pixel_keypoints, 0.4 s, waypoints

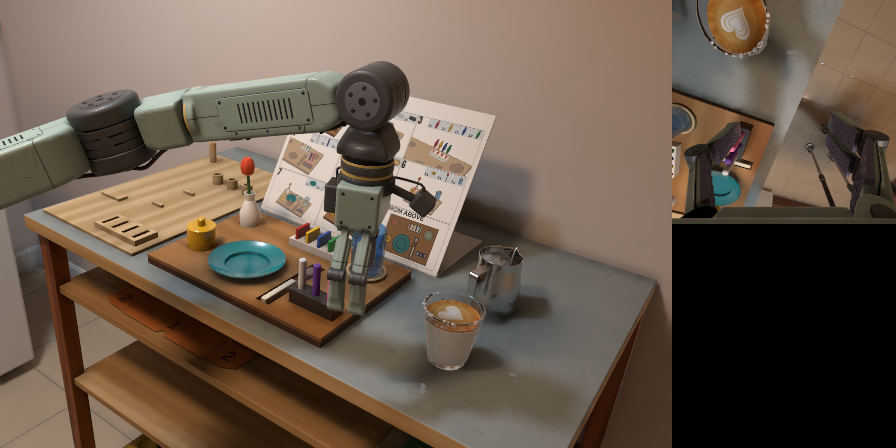R 28 77 804, -6 90 43, -27 40 -88, 103. Base. Camera 546, 6 -90 -43

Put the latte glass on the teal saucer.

R526460499530553500507623500 B514487500
